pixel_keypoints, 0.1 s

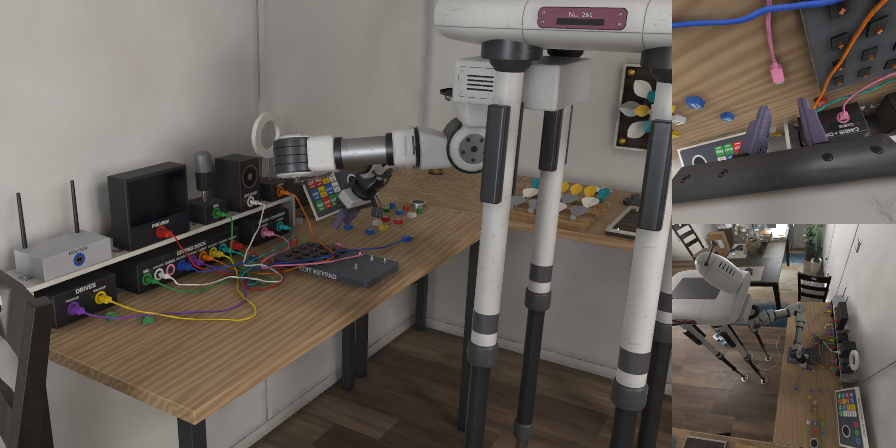R 19 -5 1962, -41 66 63, -70 21 -68, 34. Base. Camera 665, 1 -95 -30

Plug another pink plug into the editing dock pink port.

R524455501513496501499503501 B500500500
